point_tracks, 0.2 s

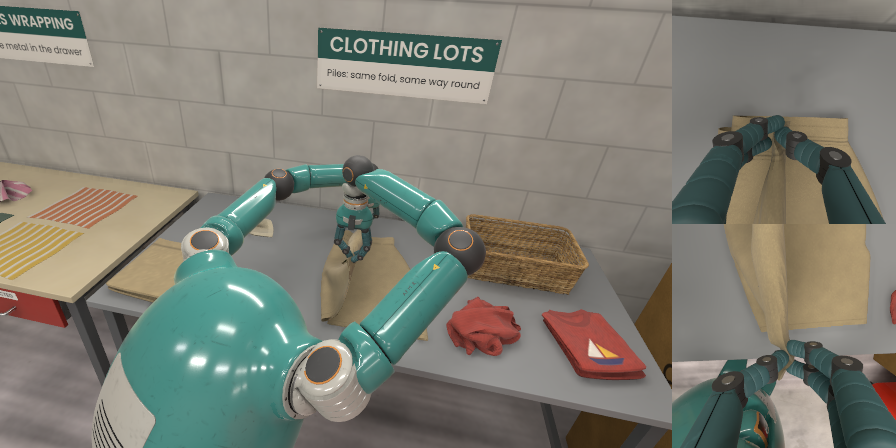R 40 79 1021, -4 86 51, 98 15 -16, 0, tips 0 -4 145, 12 10 146, -12 9 146. L 115 -15 1452, 4 63 78, 98 14 -16, 0, tips 0 -1 144, 12 -8 148, -12 -20 145. Base. Camera 828, 4 -85 -52
0: (353.6, 213.3, 0.959)
1: (346.6, 252.8, 1.023)
2: (354.2, 254.0, 1.019)
3: (0.000, -0.004, 0.145)
4: (0.012, 0.010, 0.146)
5: (-0.012, 0.009, 0.146)
10: (366.8, 196.8, 1.359)
11: (368.6, 219.2, 1.451)
12: (363.3, 218.5, 1.454)
13: (0.000, -0.001, 0.144)
14: (0.012, -0.008, 0.148)
15: (-0.012, -0.020, 0.145)
base: (0.000, 0.000, 0.000)

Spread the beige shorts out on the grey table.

0: (353.1, 213.1, 0.959)
1: (346.3, 252.6, 1.023)
2: (353.8, 253.8, 1.019)
3: (0.000, 0.022, 0.129)
4: (0.012, -0.010, 0.136)
5: (-0.012, -0.011, 0.137)
10: (366.5, 196.8, 1.359)
11: (368.4, 219.1, 1.451)
12: (363.0, 218.4, 1.454)
13: (0.000, -0.011, 0.139)
14: (0.012, 0.008, 0.142)
base: (0.015, -0.021, 0.000)
